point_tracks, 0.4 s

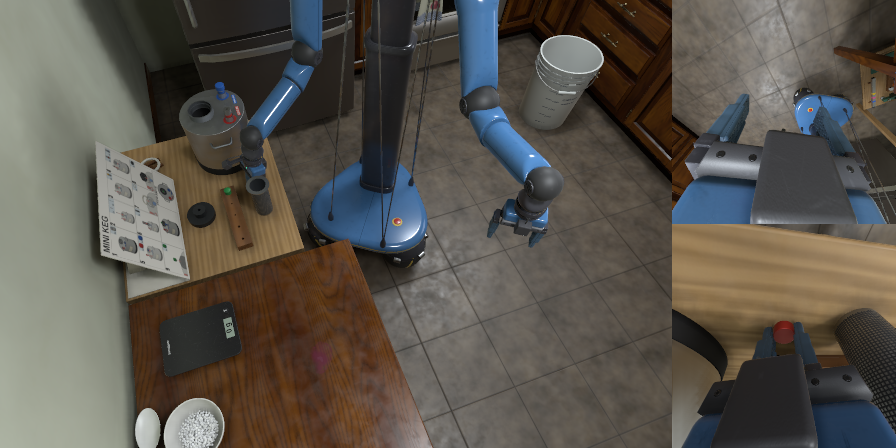R -294 -134 1543, -13 61 78, 57 69 -45, 29. L 454 31 1127, 3 53 85, -96 -23 17, 94. Base. Camera 1250, -3 -53 -85
0: (251.5, 160.7, 1.449)
1: (248.9, 180.8, 1.554)
2: (255.6, 189.7, 1.532)
10: (526.3, 209.4, 1.025)
11: (487.8, 229.8, 1.137)
12: (533.0, 240.2, 1.117)
base: (0.000, 0.000, 0.000)

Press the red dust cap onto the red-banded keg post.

0: (249.7, 155.0, 1.424)
1: (249.2, 178.5, 1.522)
2: (252.0, 182.1, 1.513)
10: (526.2, 209.4, 1.025)
11: (487.8, 229.8, 1.137)
12: (532.9, 240.3, 1.117)
